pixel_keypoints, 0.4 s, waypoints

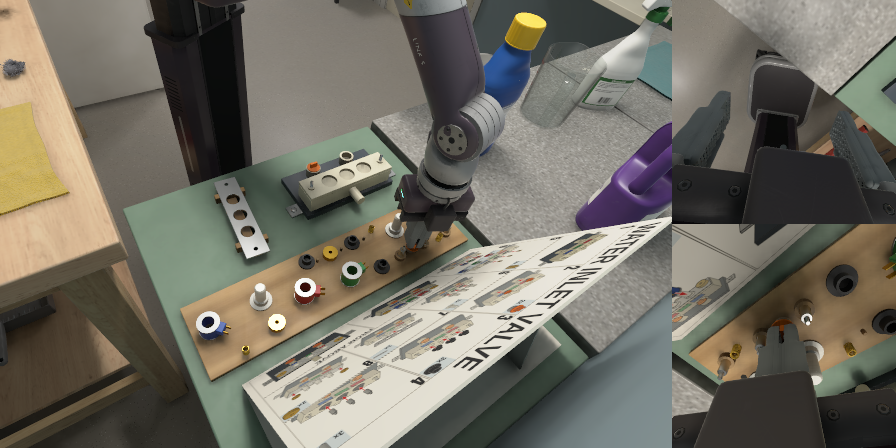R 126 21 633, -12 59 80, -99 2 -16, 3. L 187 -371 749, -11 60 79, -49 66 -57, 94. Base. Camera 536, 11 -60 -79

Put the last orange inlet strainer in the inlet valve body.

R605427470586507474574506475 L619120500586226500606192500 B500500500
